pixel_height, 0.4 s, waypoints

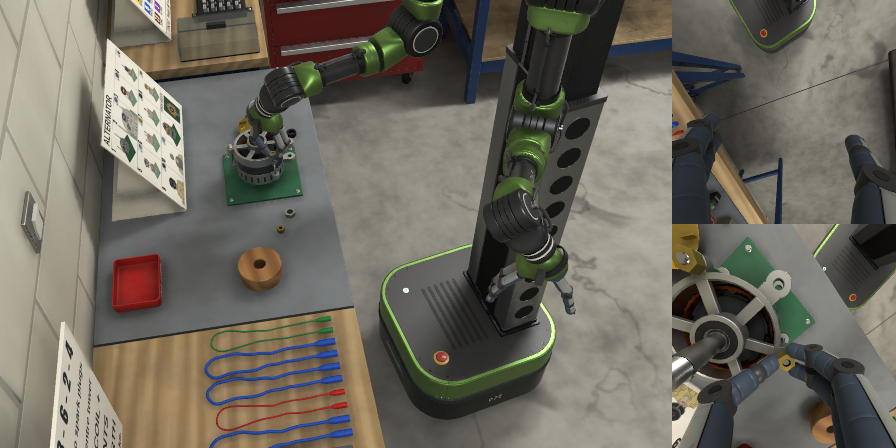R -197 1302 1355, 6 100 -2, 90 -6 -44, 6, tips 0 -12 144, 12 11 146, -12 11 146. L 340 1183 814, 0 100 0, 96 0 -28, 126, tips 0 75 145, 12 -74 147, -12 -74 147. Base. Camera 1439, -2 76 65, 100 3 0

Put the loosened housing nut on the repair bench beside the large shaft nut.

R270151141500423501494t500511495i500491496m500492497 L530299256 B500500500
